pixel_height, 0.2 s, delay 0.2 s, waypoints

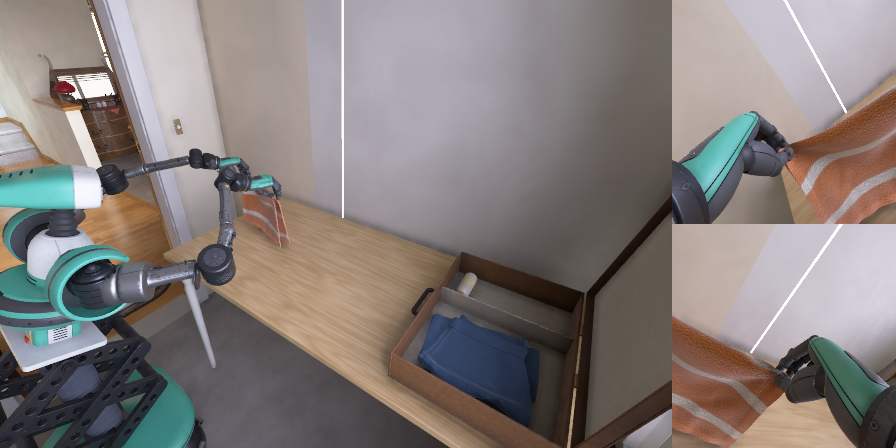R -255 539 1155, 33 88 33, 71 -46 52, 0, tips 18 44 122, 22 61 127, 3 58 126, -13 51 122, -27 52 109. L -411 539 1348, 41 88 24, -68 47 -56, 0, tips 20 -48 121, 16 -62 126, 4 -53 124, -12 -51 122, -28 -53 110. Base. Camera 785, -1 50 86, 100 1 0

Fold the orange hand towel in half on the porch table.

R264199238500500500499t502527485i497477491m501490495r500500500l500501500 L237180238t500476486i504524491m500507496r500500500l500500500 B501500500
